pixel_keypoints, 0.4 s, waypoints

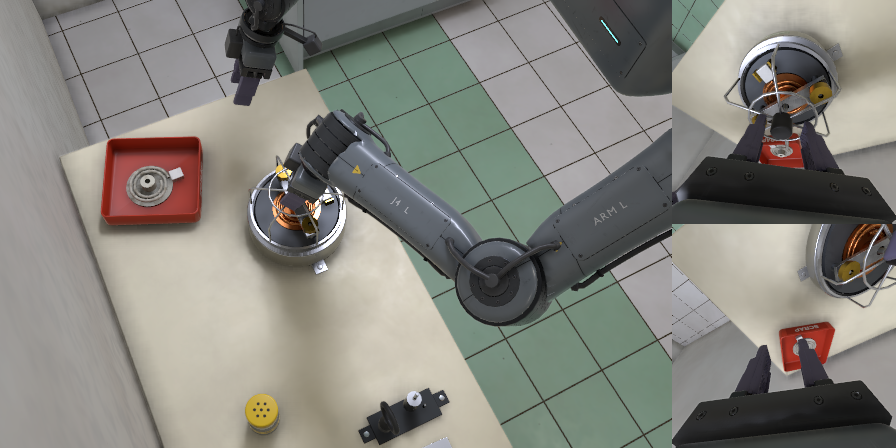R -162 -234 1245, -33 54 77, 17 84 -52, 40. L -66 -61 1216, -35 28 89, -34 85 -40, 49. Base. Camera 1219, 4 -42 -91

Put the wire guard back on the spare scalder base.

R422218500 L488389455455456459471404460 B500500500
